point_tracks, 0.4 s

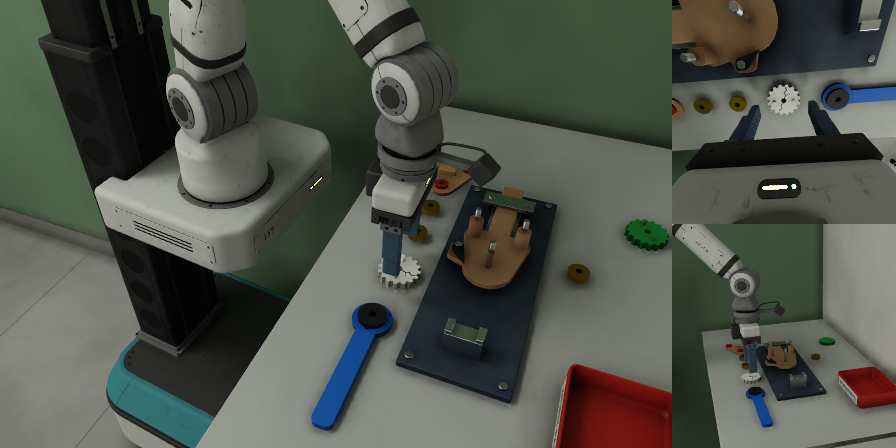R 83 27 751, 1 76 64, -39 60 -70, 69. Base. Camera 562, -1 -76 -65
0: (406.8, 166.3, 0.674)
1: (411.2, 223.5, 0.782)
2: (389.3, 267.2, 0.720)
base: (0.000, 0.000, 0.000)

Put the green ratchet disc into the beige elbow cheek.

0: (455.6, 130.2, 0.655)
1: (451.0, 193.5, 0.764)
2: (437.3, 236.8, 0.701)
